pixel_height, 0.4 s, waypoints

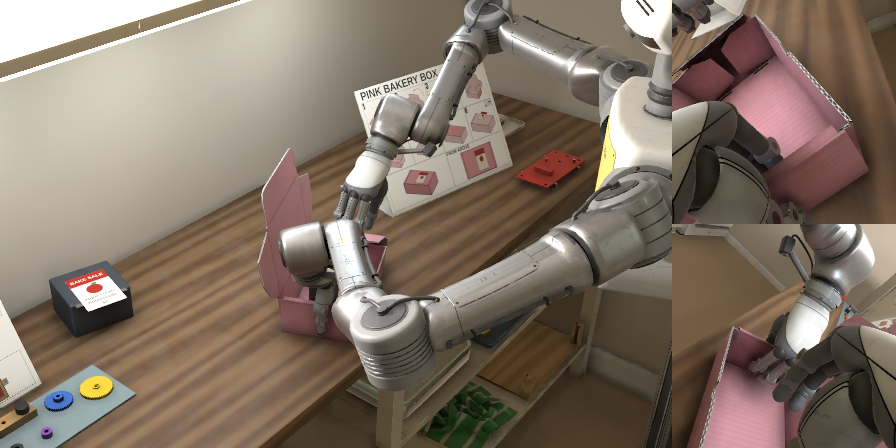R 68 919 1505, -11 99 -7, -50 -11 -86, 46, tips 14 20 134, 25 82 135, 6 83 135, -11 81 131. L -6 1033 1347, -3 99 -13, -23 -13 -96, 4, tips 17 -39 133, 25 -59 135, 7 -60 134, -11 -60 129. Base. Camera 1063, 1 52 86, 100 -2 0

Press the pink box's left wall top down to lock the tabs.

R367236143489531512474t502514500i500489500m500488500r500489500 L322323029500500500496t491472487i498512495m499505498r500502499 B500500500
